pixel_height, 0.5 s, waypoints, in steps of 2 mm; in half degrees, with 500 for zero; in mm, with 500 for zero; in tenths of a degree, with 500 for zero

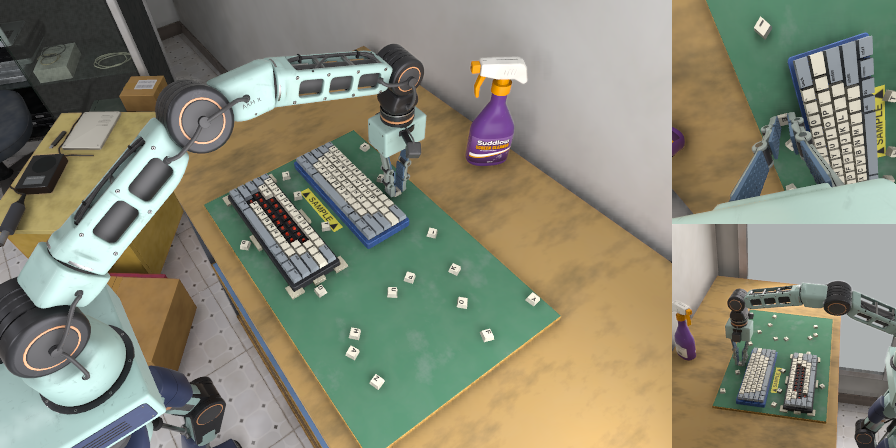R 68 746 713, 0 100 1, -85 0 -53, 15. Base. Camera 1754, -6 77 63, 100 8 0

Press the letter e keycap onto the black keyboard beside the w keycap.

R393176516500496500499 B500500500
